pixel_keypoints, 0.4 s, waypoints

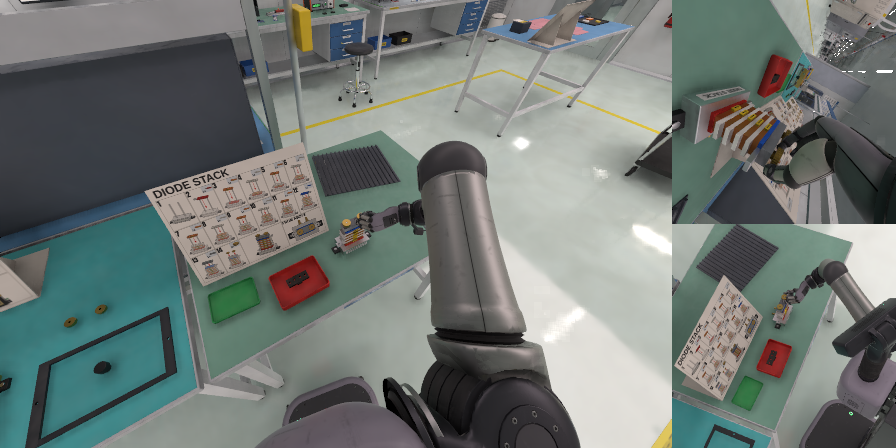R 77 -20 713, -62 -27 74, -74 52 -43, 13, tips 13 21 105, 13 56 105, 5 36 62, -8 34 55. Base. Head -18 52. Camera 674, 0 -61 -79

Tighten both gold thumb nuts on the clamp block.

R556506501526486497522491505t508549468i511456467m500500496r500500498 E500499
